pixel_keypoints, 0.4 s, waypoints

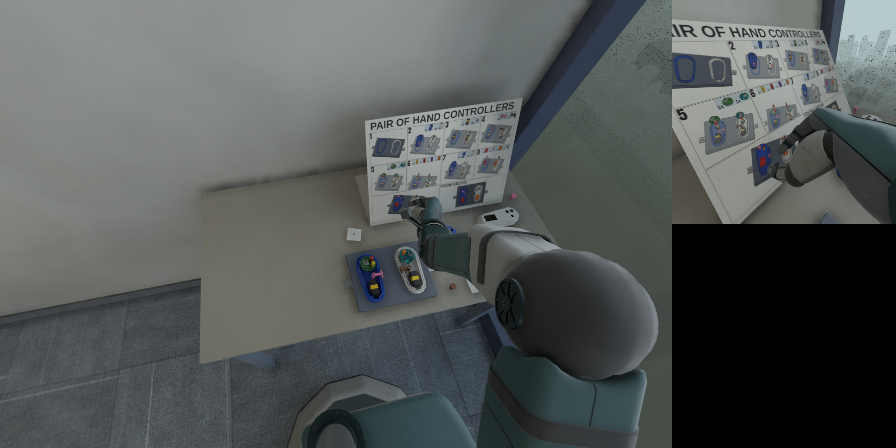R 196 -45 807, -45 -12 89, 76 -58 30, 9, tips 15 30 124, 16 63 125, 6 44 74. Base. Head 77 60. Camera 764, 0 -50 -87

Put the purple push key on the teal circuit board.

R603479500567478502573471499t500500500i500500500m500499500 B624500500
